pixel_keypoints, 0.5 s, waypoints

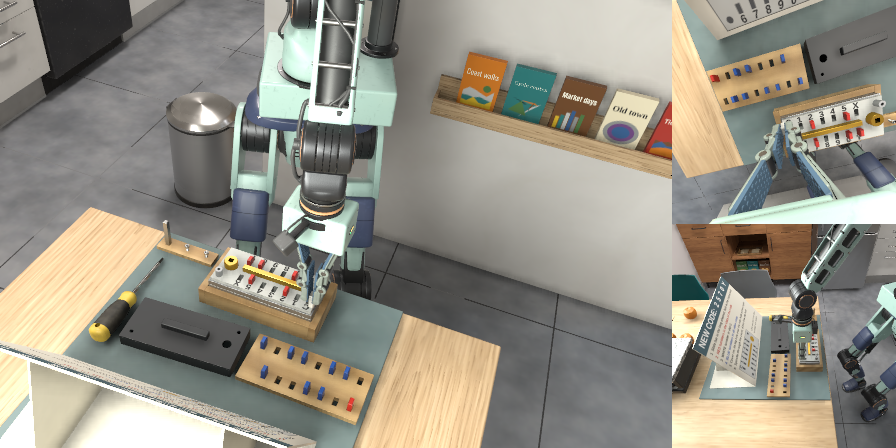R -37 105 989, -9 73 68, -94 -30 19, 6. Base. Camera 864, 9 -73 -68

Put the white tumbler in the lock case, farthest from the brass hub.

R479508514480590514468585513
